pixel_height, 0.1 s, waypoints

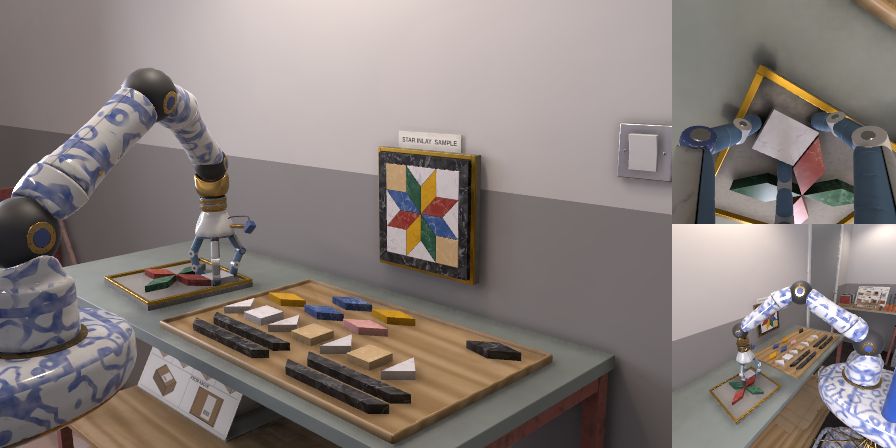R -278 463 1584, 0 100 -1, -80 0 -60, 64, tips 0 -37 146, 36 21 147, -36 22 146. Base. Camera 491, -1 22 98, 100 2 0

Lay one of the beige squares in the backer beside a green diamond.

R216261057500500500501t500495500i501501500m501498500 B500501500
